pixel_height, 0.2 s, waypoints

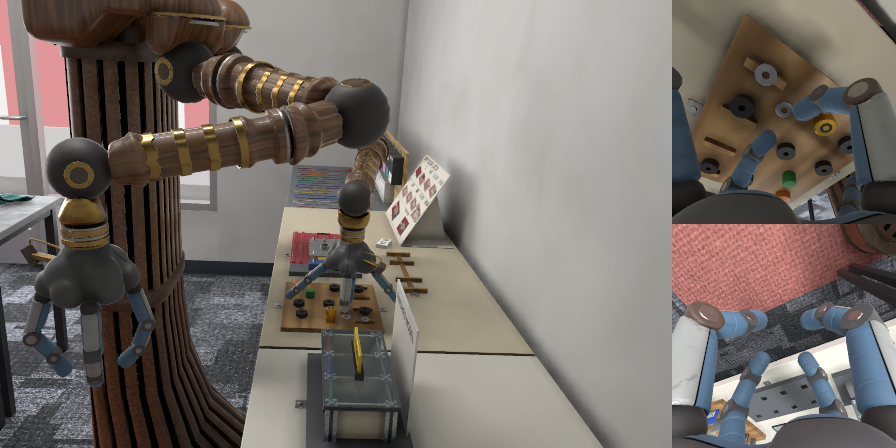R -326 445 728, 0 100 0, 93 0 37, 60, tips 0 -40 179, 40 0 179, 0 40 179, -40 0 179. L 61 606 1289, -1 100 0, -14 0 -99, 34, tips 0 27 163, 144 0 159, 0 -27 163, -146 0 158. Base. Camera 644, 2 29 96, 100 -5 0

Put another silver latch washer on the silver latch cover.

R094359198500500500499t500500500i500500501m500500501r500500501 L346309033500499500500t500500500i502500499m500500500r500500500 B500500500
